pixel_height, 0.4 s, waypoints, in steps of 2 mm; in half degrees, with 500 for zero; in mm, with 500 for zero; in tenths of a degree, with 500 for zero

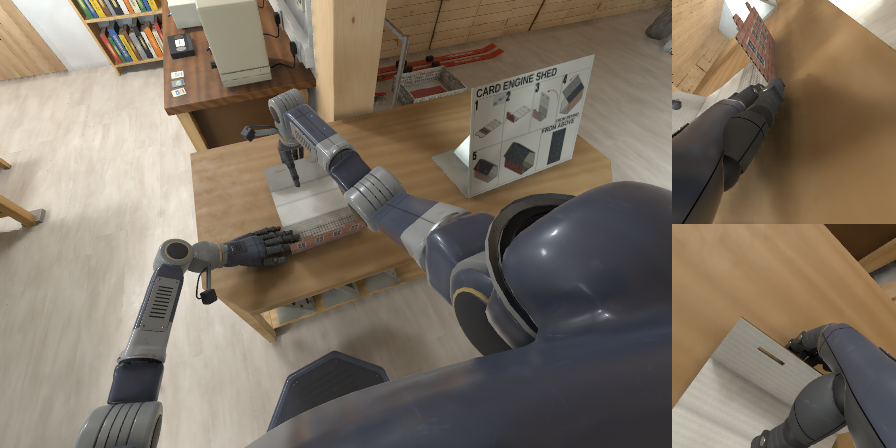R -128 607 562, 15 92 -36, -34 39 85, 90, tips 15 -5 124, 21 100 126, 4 99 125, -12 100 122, -28 100 105. L -188 689 316, 24 96 15, -85 28 -44, 30, tips 55 -104 74, 27 -143 97, 4 -154 101, -18 -144 98, -39 -123 85. Base. Camera 1448, 0 84 54, 100 0 0

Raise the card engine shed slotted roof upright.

R294178423491500497501t500500500i500500500m500500500r500500500l500500500 L266265372494499508485t500500500i499507508m498525521r500500499l500501501 B500500500
